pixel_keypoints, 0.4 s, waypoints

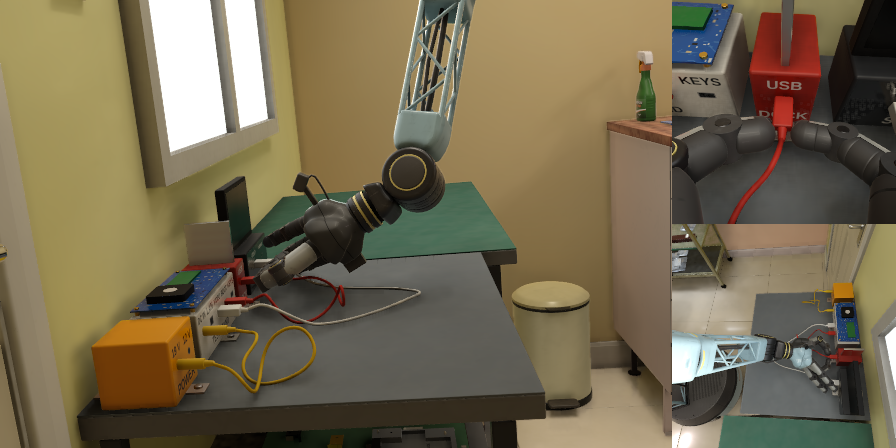R -115 84 1093, -83 53 16, 7 -18 98, 11, tips 0 -19 158, 30 126 155, 0 15 160, -30 126 156. Camera 1126, -10 -98 -20

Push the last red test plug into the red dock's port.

R489515500423582495427573504t500495500i500500500m500504500r500500500
